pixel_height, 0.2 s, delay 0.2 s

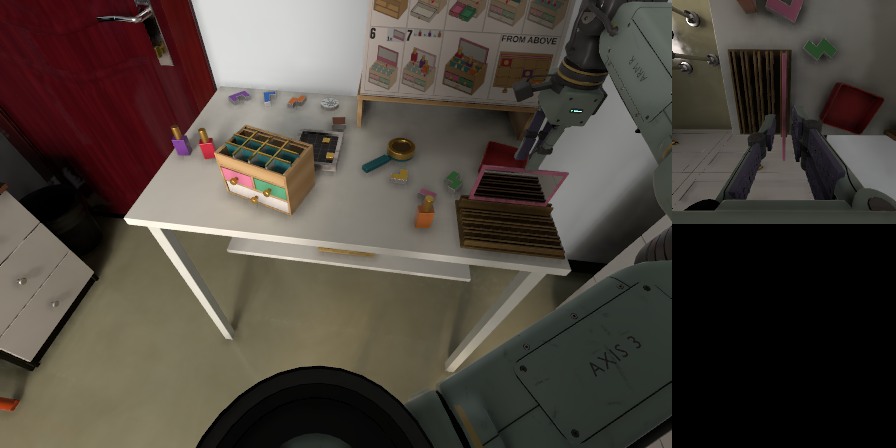R 367 392 487, 0 100 0, 14 0 99, 20. Base. Camera 542, 0 77 64, 100 0 0

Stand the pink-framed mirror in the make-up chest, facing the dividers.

R524169117500500500500 B500500500
